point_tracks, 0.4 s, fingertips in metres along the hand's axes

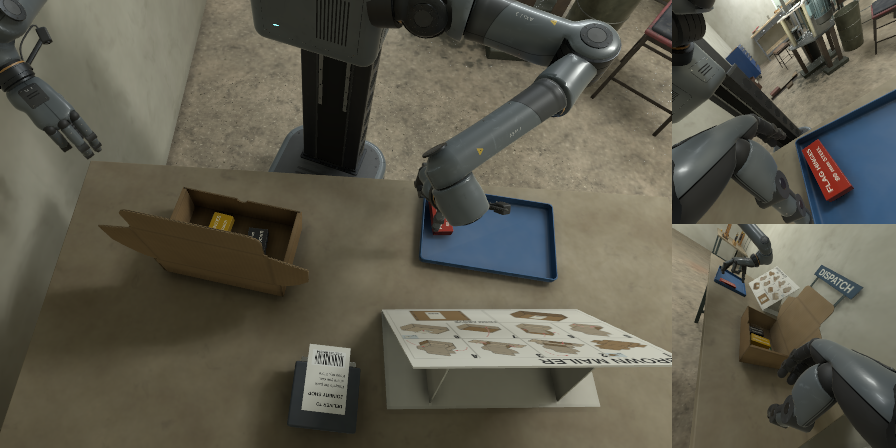R -492 -161 874, 9 53 84, 72 55 -43, 39, tips 17 19 123, 26 75 125, 6 75 124, -13 40 67. L 206 -50 957, -6 43 90, 6 90 -43, 96, tips 17 11 122, 29 -105 124, 6 -105 125, -13 -40 66. Base. Camera 921, 5 -43 -90
0: (43.6, 92.6, 0.773)
1: (75.8, 133.5, 0.887)
2: (90.3, 147.7, 0.861)
3 thumb: (0.017, 0.019, 0.123)
4 index: (0.026, 0.075, 0.125)
5 middle: (0.006, 0.075, 0.124)
6 ring: (-0.013, 0.040, 0.067)
10: (447.1, 169.5, 0.849)
11: (435.6, 224.3, 0.932)
12: (427.1, 176.6, 0.982)
13 thumb: (0.017, 0.011, 0.122)
14 index: (0.029, -0.105, 0.124)
15 middle: (0.006, -0.105, 0.125)
16 ring: (-0.013, -0.040, 0.066)
base: (0.000, 0.000, 0.000)

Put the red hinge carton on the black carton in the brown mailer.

0: (43.6, 92.7, 0.773)
1: (75.8, 133.6, 0.887)
2: (90.3, 147.8, 0.861)
4 index: (0.026, 0.074, 0.125)
6 ring: (-0.013, 0.040, 0.066)
10: (456.4, 170.6, 0.854)
11: (443.0, 224.6, 0.938)
12: (437.4, 177.0, 0.988)
13 thumb: (0.017, 0.011, 0.123)
14 index: (0.029, -0.104, 0.124)
